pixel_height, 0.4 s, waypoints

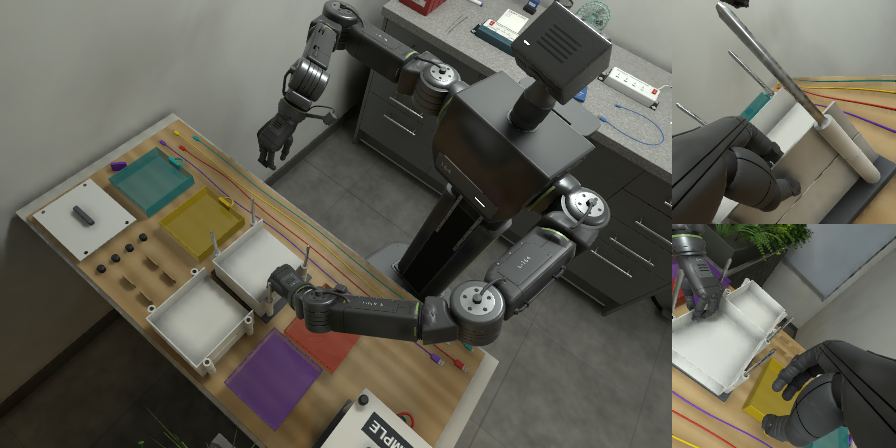R -36 753 608, -1 100 0, -68 0 -73, 22, tips 13 22 104, 20 56 105, 5 56 105, -8 34 56, -18 33 50. L 1 923 373, -14 97 19, 61 24 -76, 0, tips 13 -32 104, 19 -43 106, 2 -41 105, -11 -40 102, -23 -39 92. Base. Camera 1010, 12 85 51, 99 -14 0

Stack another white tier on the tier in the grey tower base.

R276160256500500500499t500499500i500499500m500500499r500500500l500500500 L283282086499500500502t500503500i499497500m499496500r500497500l500496500 B500500500
